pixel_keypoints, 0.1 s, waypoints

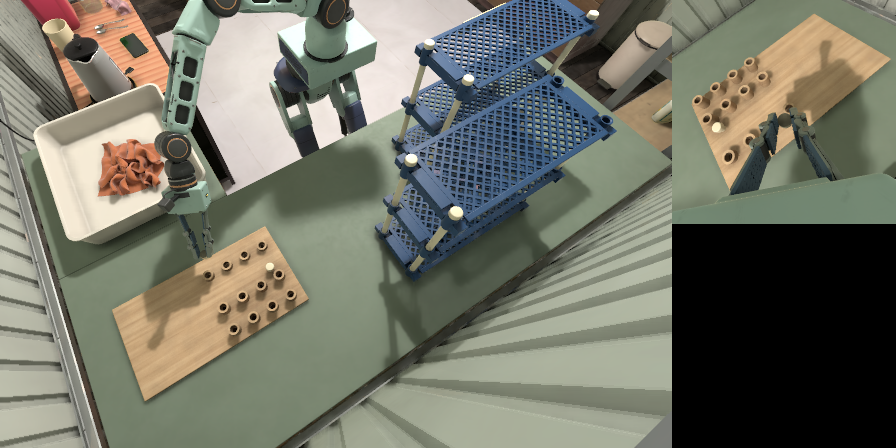R -362 69 903, 7 90 44, -99 11 -6, 22. Base. Camera 1738, 1 -41 -91

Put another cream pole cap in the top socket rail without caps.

R355476500370535499363537501 B500516500
